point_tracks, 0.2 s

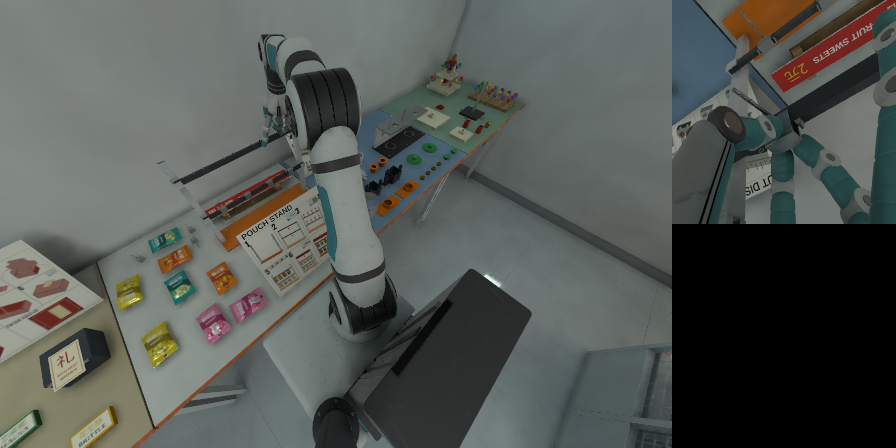R -203 -353 819, -16 41 90, -68 -71 20, 14, tips 0 -15 146, 92 -30 144, 9 11 147, -9 11 147, -89 -29 145. Base. Camera 864, 0 -57 -82
0: (277.2, 96.2, 0.711)
1: (282.4, 129.3, 0.816)
2: (276.6, 123.6, 0.822)
3: (0.000, -0.015, 0.146)
4: (0.092, -0.030, 0.144)
5: (0.009, 0.011, 0.147)
6: (-0.009, 0.011, 0.147)
7: (-0.089, -0.029, 0.145)
base: (0.000, 0.000, 0.000)

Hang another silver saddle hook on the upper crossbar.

0: (277.5, 98.7, 0.717)
1: (281.3, 129.9, 0.823)
2: (277.8, 126.5, 0.827)
3: (0.000, -0.006, 0.142)
4: (0.093, -0.030, 0.144)
5: (0.010, 0.004, 0.145)
6: (-0.009, 0.005, 0.145)
